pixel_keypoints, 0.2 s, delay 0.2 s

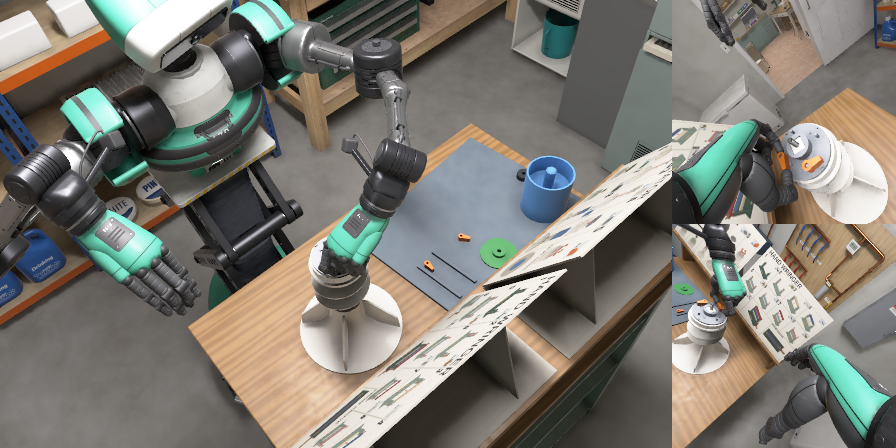R -255 80 852, 12 60 79, 85 34 -39, 96, tips 15 -12 123, 21 106 124, 4 106 125, -13 107 122, -28 104 102. L 25 71 1004, 10 61 79, 78 -54 31, 15, tips 17 -26 107, 17 -67 108, 6 -45 63, -10 -42 56, -22 -42 51. Base. Camera 1964, -12 -60 -79

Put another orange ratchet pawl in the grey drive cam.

R294507500 L507491492523544494504564492t499505500i499493499m500501510r500503506l501502507 B500500500
